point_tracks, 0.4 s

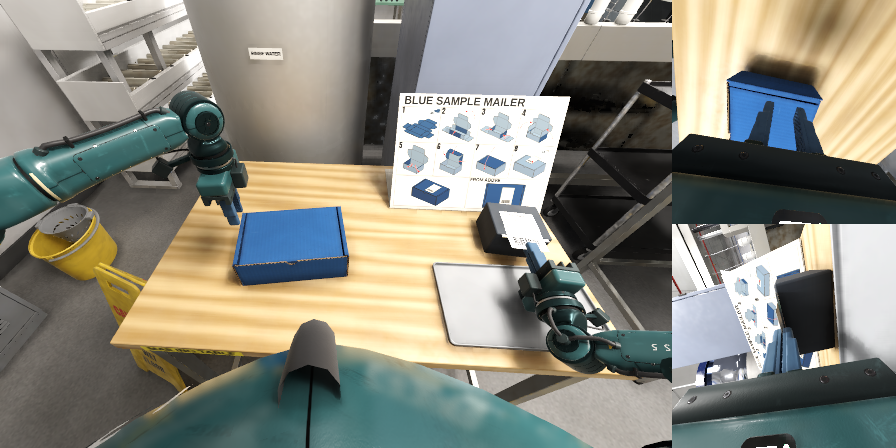R 421 56 574, 17 -69 70, -1 71 71, 0. L -212 -22 560, 0 68 73, -9 -73 68, 27. Base. Head -4 47. Camera 1335, 0 -68 -73
0: (552.9, 298.4, 0.490)
1: (532.9, 245.7, 0.567)
2: (527.9, 251.7, 0.582)
10: (215.4, 164.1, 0.472)
11: (236.1, 204.6, 0.576)
12: (232.2, 220.5, 0.544)
base: (0.000, 0.000, 0.000)
head: (-0.070, 0.820)

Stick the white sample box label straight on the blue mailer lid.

0: (569.9, 312.3, 0.449)
1: (546.5, 252.9, 0.525)
2: (539.6, 260.5, 0.542)
10: (215.3, 164.0, 0.472)
11: (236.0, 204.6, 0.576)
12: (232.2, 220.5, 0.543)
head: (-0.068, 0.820)
